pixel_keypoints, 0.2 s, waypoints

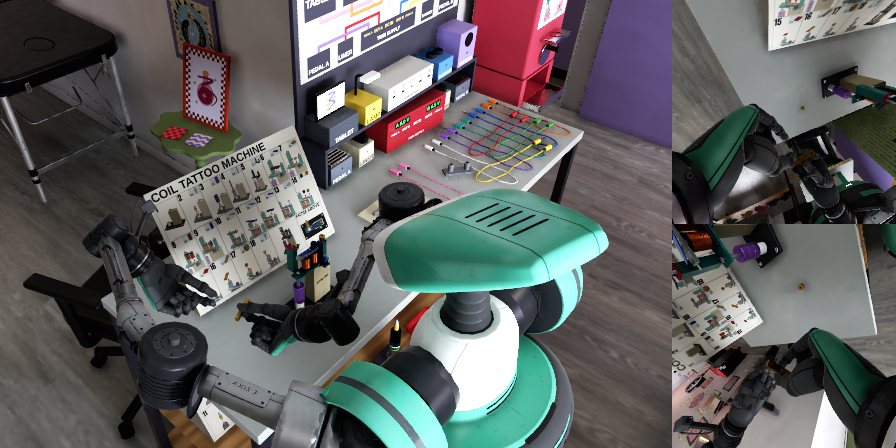R -173 166 1145, -93 -28 23, -1 64 76, 0, tips 15 36 124, 16 57 125, 6 45 63, -10 43 56, -22 42 51. L -243 141 1160, 93 36 -3, 20 -57 -79, 11, tips 15 -28 124, 15 -65 126, 7 -43 74, -10 -41 66, -21 -39 60. Base. Camera 1950, 0 -76 -65

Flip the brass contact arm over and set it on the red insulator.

R468645484412609497414622500t502517494i503484493m500500501r500500500l500500500 L316574500374603502373612498t500500500i500499499m500500499r500500500l500500500 B500500500
